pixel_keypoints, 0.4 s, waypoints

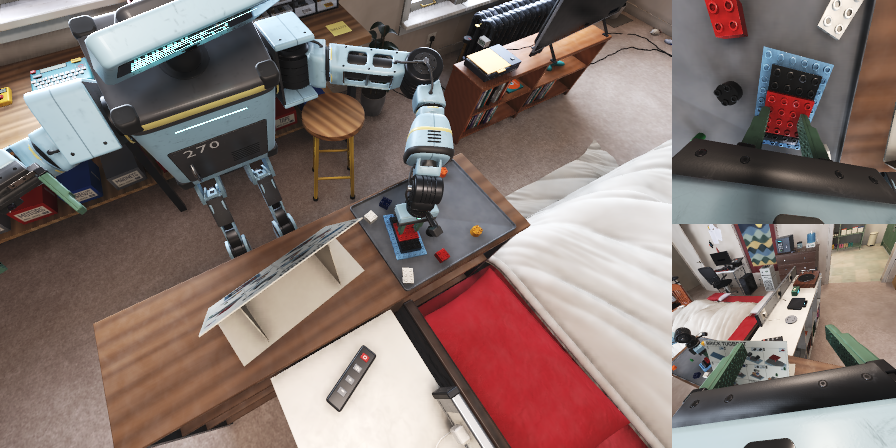R -433 14 453, 75 66 3, -59 69 -42, 110. L 223 14 959, 0 48 88, -98 18 -10, 40. Base. Camera 896, 1 -48 -87

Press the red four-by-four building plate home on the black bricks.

R142432500245470500158564500 L582469484562504485583498487 B500500500
